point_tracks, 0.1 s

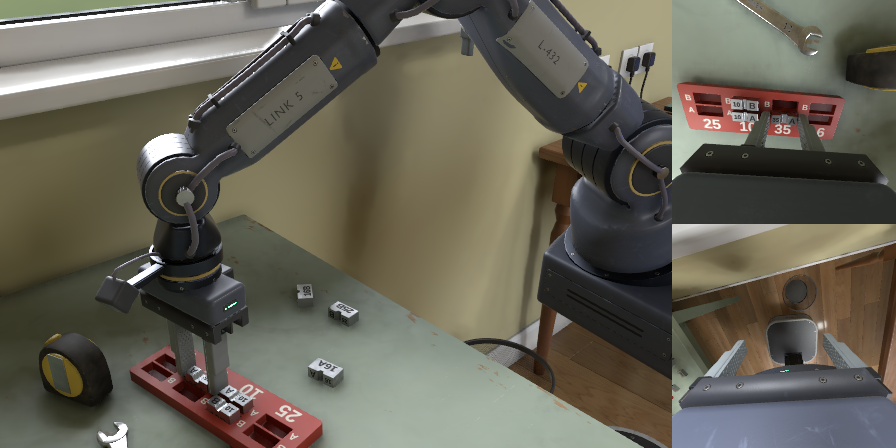R 272 -311 1111, 1 90 45, 84 -25 48, 110. L -144 158 688, 1 90 45, -79 -27 55, 40. Camera 474, -1 -89 -45
0: (499.7, -31.4, 1.057)
1: (464.4, 47.4, 1.080)
2: (518.9, 38.8, 1.142)
10: (188.5, 274.0, 0.634)
11: (182.1, 359.6, 0.704)
12: (220.0, 381.7, 0.671)

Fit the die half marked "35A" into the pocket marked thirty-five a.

0: (499.8, -31.4, 1.057)
1: (464.5, 47.3, 1.080)
2: (519.0, 38.9, 1.142)
10: (188.7, 274.0, 0.634)
11: (179.3, 358.0, 0.707)
12: (223.2, 383.6, 0.669)
